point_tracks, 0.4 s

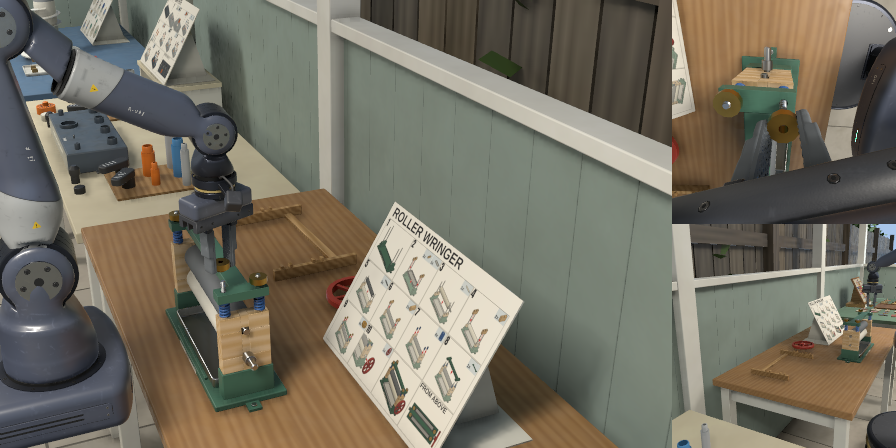R -188 61 1429, 1 91 40, -72 28 -63, 27. Base. Camera 898, -1 -91 -41
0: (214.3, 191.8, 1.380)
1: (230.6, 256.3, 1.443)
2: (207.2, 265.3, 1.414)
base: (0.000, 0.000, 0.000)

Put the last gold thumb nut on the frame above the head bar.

0: (216.1, 205.0, 1.384)
1: (226.1, 271.4, 1.439)
2: (216.0, 275.5, 1.426)
